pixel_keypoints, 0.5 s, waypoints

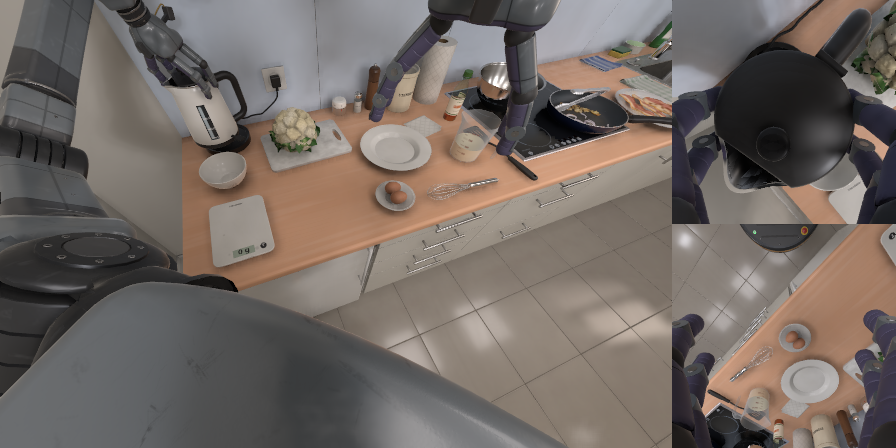R 147 -149 326, 0 55 84, -91 -35 23, 151, tips 22 -87 176, 22 87 176, -22 87 176, -22 -87 176. L -436 -423 707, 10 28 95, 95 27 -18, 105, tips 22 63 176, 22 -62 176, -22 -63 176, -22 64 176. Camera 606, 0 -55 -84

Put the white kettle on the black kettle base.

R652168493670365496547319496 L338240565381299558353291552t500473499i501544494m500544495r501454495
